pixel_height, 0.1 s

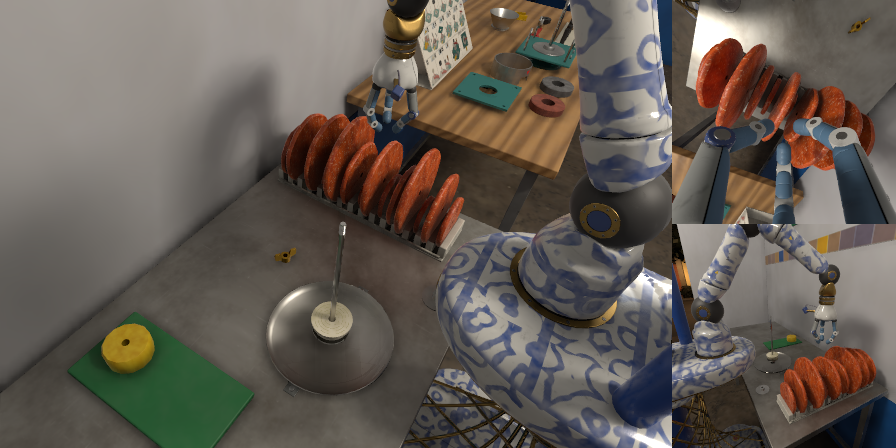R 143 490 791, 1 100 -1, -83 1 56, 26, tips 0 -21 147, 18 11 147, -19 11 147. Base. Camera 767, 5 71 70, 100 -7 0

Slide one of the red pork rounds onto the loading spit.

R385123258500498501501t500500500i500500500m500501500 B500500500
